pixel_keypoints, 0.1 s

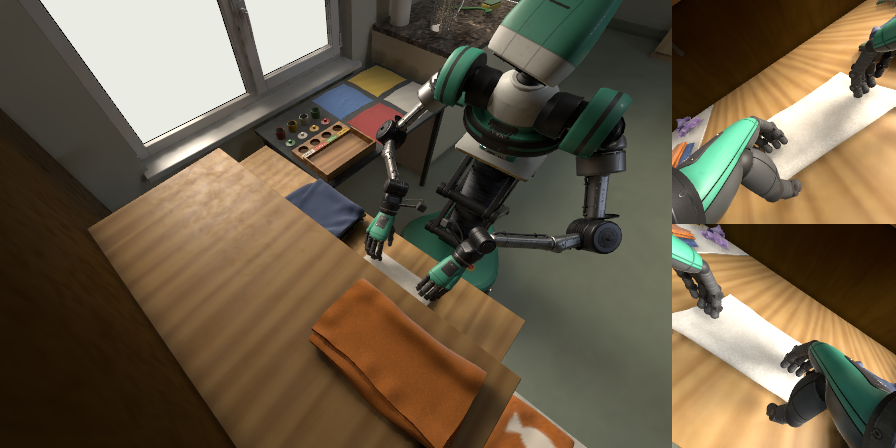R 167 90 1047, 14 71 69, -61 61 -51, 57, tips 15 11 124, 21 83 125, 4 83 125, -13 84 121, -27 85 110. L 293 188 967, -13 52 84, 76 -50 43, 57, tips 15 -11 125, 21 -82 126, 4 -83 125, -13 -83 122, -28 -85 109. Base. Camera 949, -6 -58 -81

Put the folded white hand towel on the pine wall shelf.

R546502506552530503542549507t500500500i500500500m500500500r500500500l500500500 L606565506598576507581599503t500500500i500501500m500500500r500500500l500500500 B500500500
